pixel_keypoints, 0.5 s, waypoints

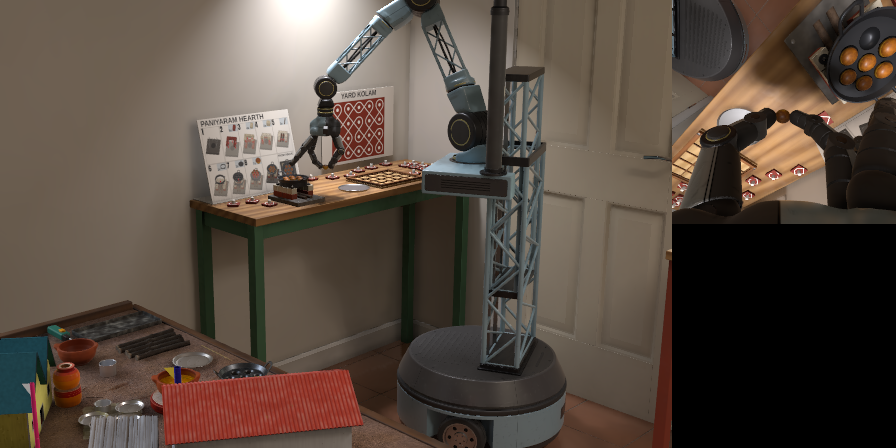R -40 -223 3418, -1 97 26, -100 -1 2, 17, tips 0 -23 176, 30 119 162, 0 17 178, -30 114 166. Base. Camera 770, 0 -97 -25

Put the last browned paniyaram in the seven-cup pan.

R461361475465410475458410474t500502499i500500500m500496499r500500500 B500500500
